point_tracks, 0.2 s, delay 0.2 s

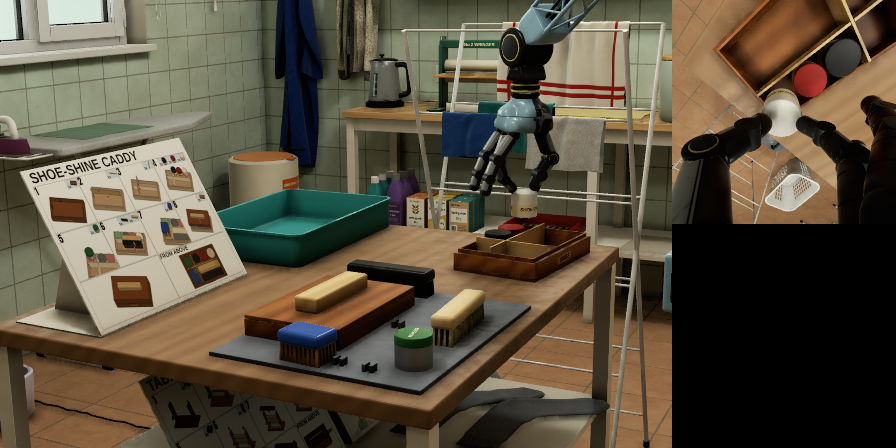R 389 -88 2188, 2 98 22, -97 7 -24, 27, tips 0 -26 176, 30 95 176, 0 24 178, -30 96 176. Base. Camera 1408, -2 -98 -22
0: (523.5, 123.2, 2.162)
1: (532.7, 180.0, 2.193)
2: (511.6, 181.3, 2.182)
3: (0.000, -0.026, 0.176)
4: (0.030, 0.095, 0.176)
5: (0.000, 0.024, 0.178)
6: (-0.030, 0.096, 0.176)
base: (0.000, 0.000, 0.000)

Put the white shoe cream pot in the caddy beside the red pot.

0: (521.6, 146.3, 2.171)
1: (528.5, 202.6, 2.202)
2: (514.0, 203.9, 2.194)
3: (0.000, -0.013, 0.171)
5: (0.000, 0.003, 0.170)
6: (-0.030, 0.095, 0.176)
